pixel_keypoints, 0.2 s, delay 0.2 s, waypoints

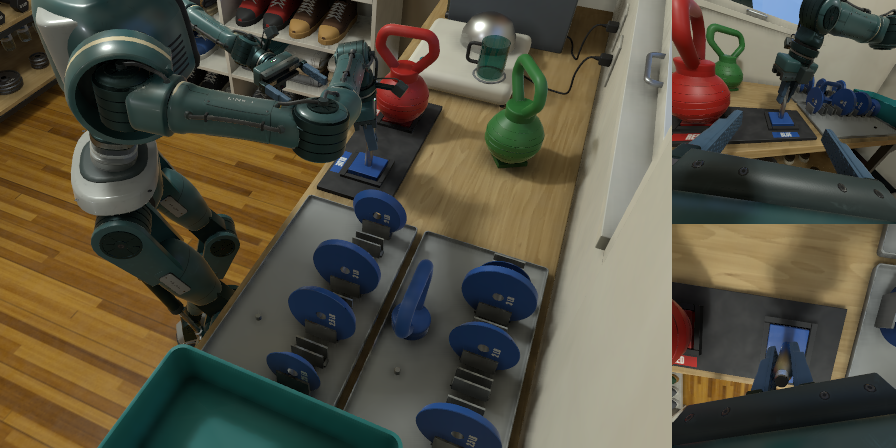R 81 -185 1251, 22 69 69, -5 71 -70, 18. L -74 -316 1323, 73 56 -38, -67 54 -50, 110. Base. Camera 1712, 0 -69 -72

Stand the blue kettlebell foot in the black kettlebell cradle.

R522310500534372496534380506 L433265500448317500487282499 B500500500
